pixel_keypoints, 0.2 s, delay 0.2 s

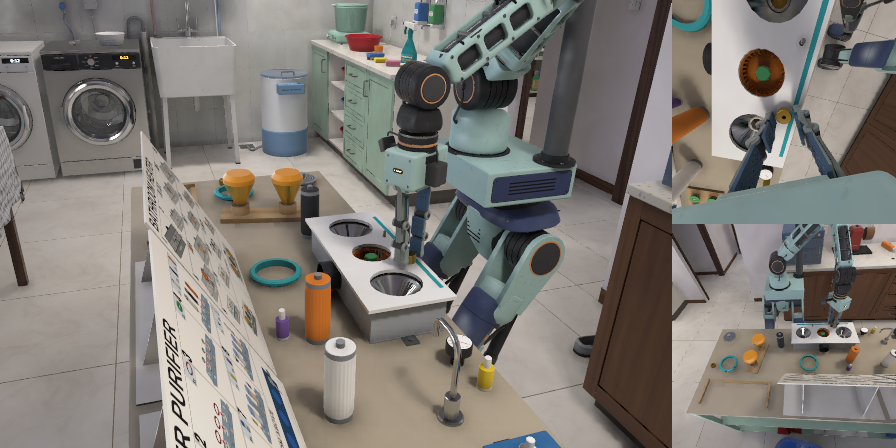R 128 42 990, -2 91 41, 69 -29 67, 31. Base. Camera 1361, 2 -91 -41

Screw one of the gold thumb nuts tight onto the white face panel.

R577438500576545494569526506 B500500500
